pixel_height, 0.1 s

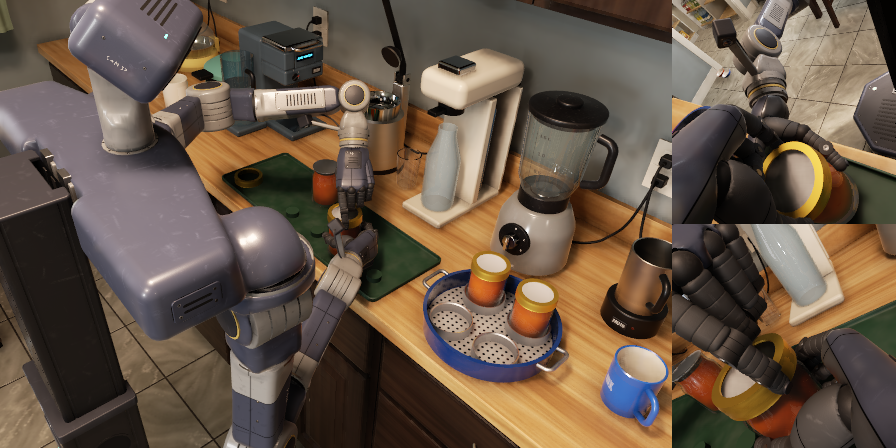R 34 773 1016, -42 30 86, 90 0 44, 63, tips 15 9 124, 21 86 126, 4 88 125, -12 89 122, -27 84 109. L 36 719 1012, 0 100 -1, -1 1 100, 46, tips 14 -5 124, 14 -88 126, 6 -45 62, -10 -43 56, -22 -42 51. Base. Camera 841, 1 60 80, 100 -2 0

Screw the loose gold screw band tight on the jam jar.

R343231067500500500485t501533494i500483499m500490499r500495500l500498501 L344212121501500501486t501497500i501504500m500501501r500500500l501501500 B500500500
